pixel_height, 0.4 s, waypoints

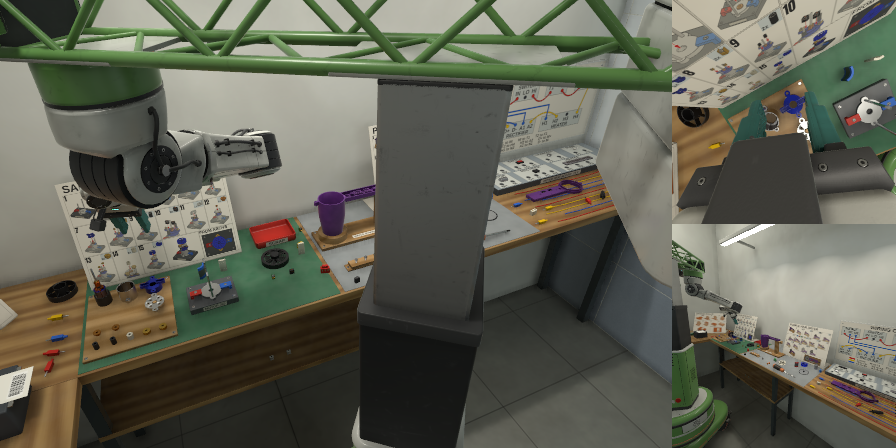R -532 597 919, -3 93 37, 100 0 7, 46. Base. Camera 793, -2 55 84, 100 3 0

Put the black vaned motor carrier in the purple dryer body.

R134226196 B527521499
